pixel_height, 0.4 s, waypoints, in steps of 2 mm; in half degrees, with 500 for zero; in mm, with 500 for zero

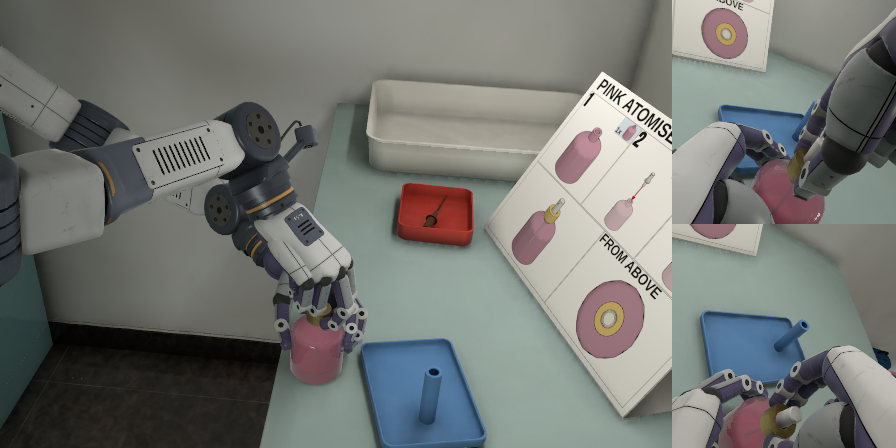R 1 557 680, -1 100 1, 82 1 -58, 20, tips 14 30 124, 24 65 125, 7 65 124, -10 40 61, -21 39 55. L 0 602 679, 4 47 -88, -100 0 -4, 58, tips 16 -12 124, 24 -84 125, 7 -85 125, -10 -43 56, -22 -42 51. Camera 1449, 2 54 84, 100 -4 0

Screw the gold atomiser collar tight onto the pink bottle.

R317309446499564500487t500501500i500500499m500500500r500500499l500500500 L315338423500500500485t501479497i500510499m500513497r500500500l501501501
